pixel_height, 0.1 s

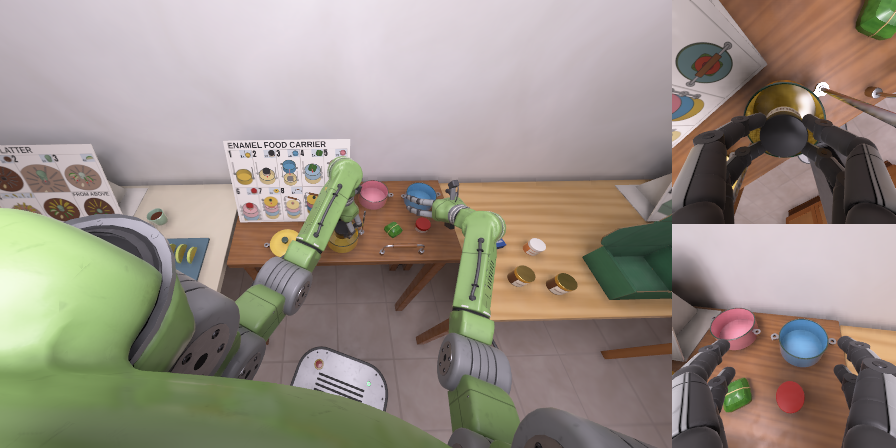R 311 634 510, -16 58 80, 98 0 20, 121, tips 18 -68 147, 18 68 147, -18 68 147, -18 -68 147. L 21 697 443, 0 100 0, 78 0 -62, 39, tips 19 27 146, 18 -27 146, -18 -29 146, -18 28 147. Base. Camera 783, 0 84 55, 100 0 0

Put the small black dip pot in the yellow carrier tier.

R428199150500500500501t500500500i500500500m500500500r500500500 L341230058501500500485t500491498i500513497m500514497r500487497
